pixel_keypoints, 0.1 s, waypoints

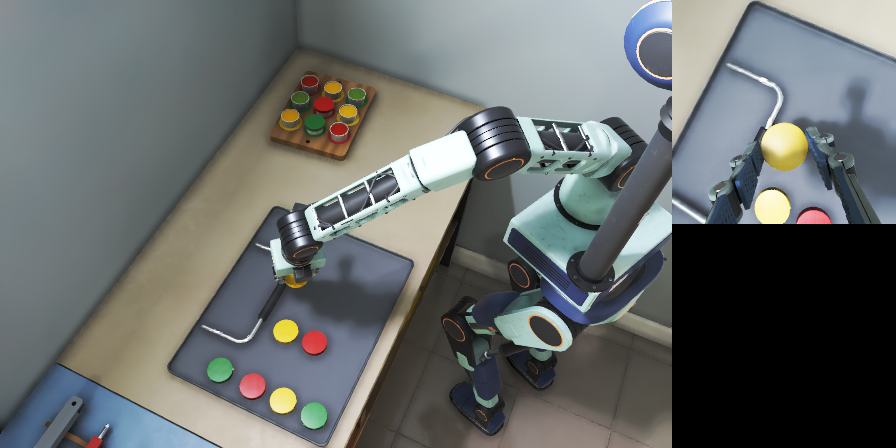R -84 102 1381, -8 30 95, 96 -22 15, 52. Base. Camera 2072, 0 -57 -82

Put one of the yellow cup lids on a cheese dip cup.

R458501533443530532472522530 B500500500
